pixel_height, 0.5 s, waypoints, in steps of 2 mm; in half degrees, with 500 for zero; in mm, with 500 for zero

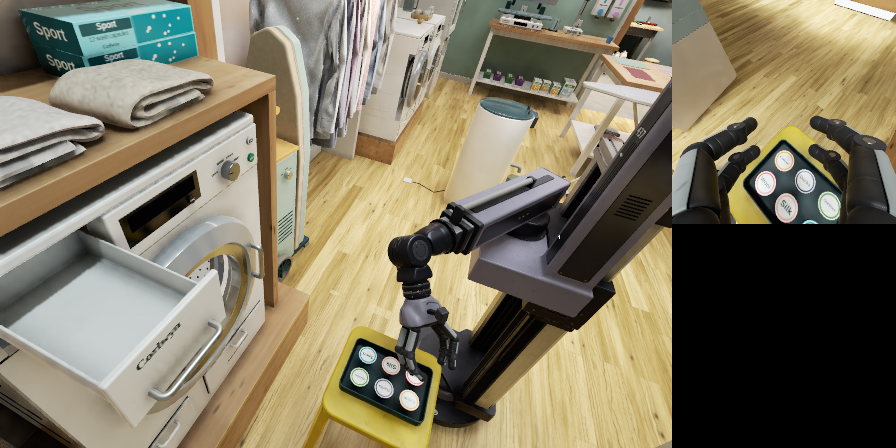R 272 664 343, 26 70 -67, -94 0 -35, 58, tips 18 -37 147, 18 37 146, -18 37 146, -18 -37 147. Camera 1529, 7 65 76, 99 -11 0

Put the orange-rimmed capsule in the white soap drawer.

R415391369499500500501t500500500i500500500m500500500r500500500
